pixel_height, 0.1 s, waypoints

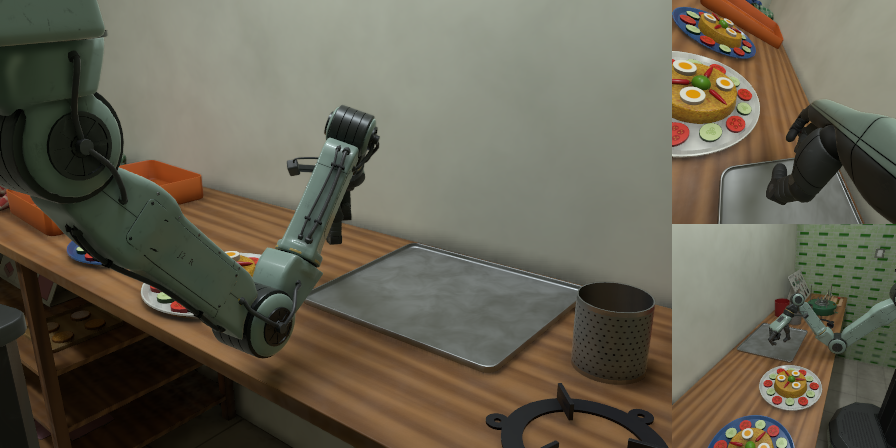R -28 437 1187, -1 100 1, -20 -1 98, 27, tips 22 24 129, 22 88 130, 8 52 89, -13 49 79. Base. Camera 547, -1 33 95, 100 4 0

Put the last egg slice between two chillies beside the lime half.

R354238113499523499501t500499500i500501499m500500499r500500500 B500500500
